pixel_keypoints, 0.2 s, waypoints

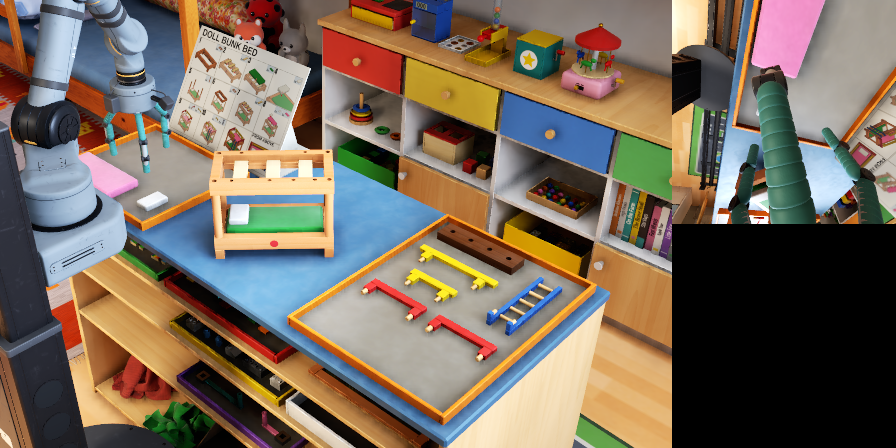R -459 -157 2026, 0 84 55, -32 -52 79, 128. Base. Camera 1106, 1 -83 -55

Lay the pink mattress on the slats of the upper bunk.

R285341514303427517282388511 B500500500
